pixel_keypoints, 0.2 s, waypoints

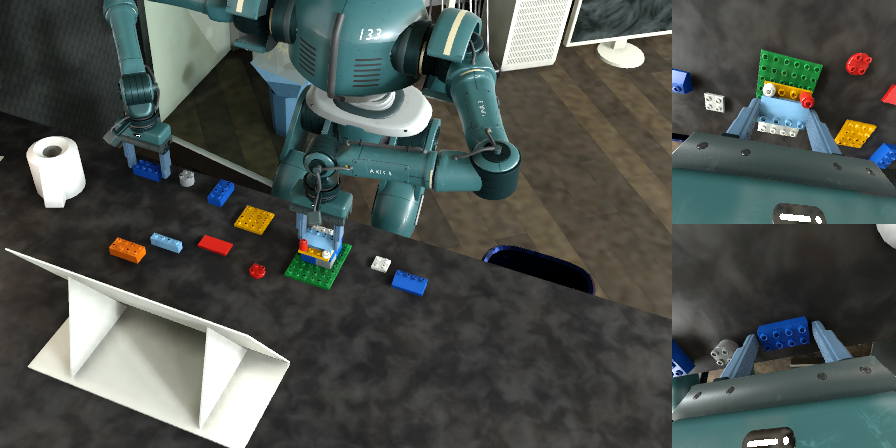R -417 -128 1740, -5 71 70, -93 -29 23, 76. L -33 28 1537, -5 72 70, -93 -29 23, 62. Base. Camera 1169, 4 -71 -70

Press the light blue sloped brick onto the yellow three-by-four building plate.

R307350500332423500295405500 L485452500465511499500527501 B500500500
